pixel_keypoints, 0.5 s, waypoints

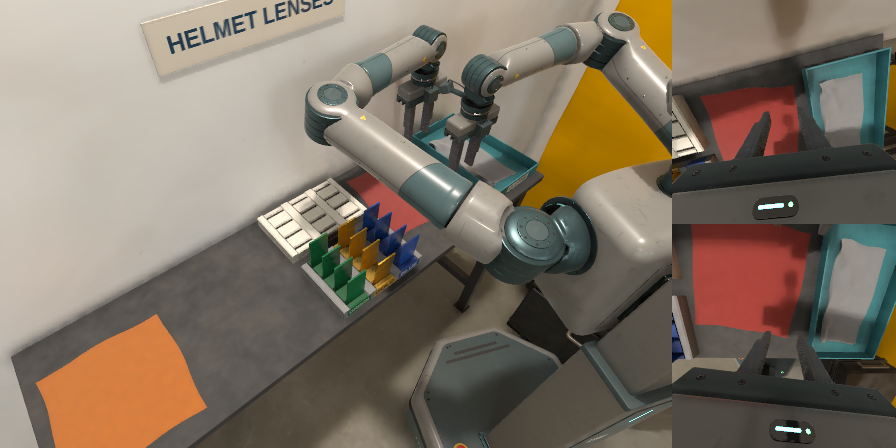R 328 -155 1063, 6 61 79, 82 -48 31, 49. L 229 -262 1155, 5 62 78, 83 -47 32, 50. Base. Camera 829, 1 -65 -76

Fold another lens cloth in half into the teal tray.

R601410529583468523602454524 L558356533563401527544414526 B500500500
